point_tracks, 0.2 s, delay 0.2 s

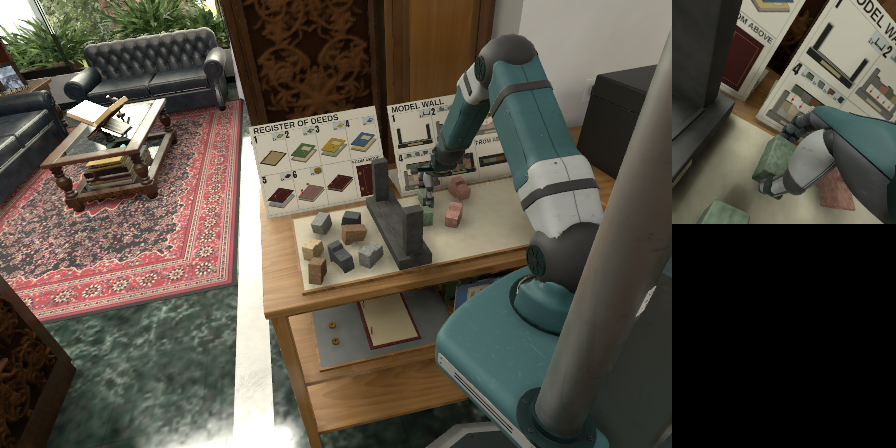R 284 -93 1245, 1 81 59, 1 -59 81, 60, tips 15 6 124, 24 80 126, 7 81 125. Base. Camera 733, -11 -80 -59
0: (430.0, 159.5, 1.174)
1: (427.1, 200.6, 1.213)
2: (422.7, 187.2, 1.277)
3: (0.015, 0.006, 0.124)
4: (0.024, 0.080, 0.126)
5: (0.007, 0.081, 0.125)
base: (0.000, 0.000, 0.000)

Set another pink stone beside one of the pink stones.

0: (433.6, 147.5, 1.152)
1: (434.9, 192.6, 1.178)
2: (426.0, 173.3, 1.271)
3: (0.015, -0.011, 0.124)
4: (0.024, 0.102, 0.126)
5: (0.007, 0.105, 0.125)
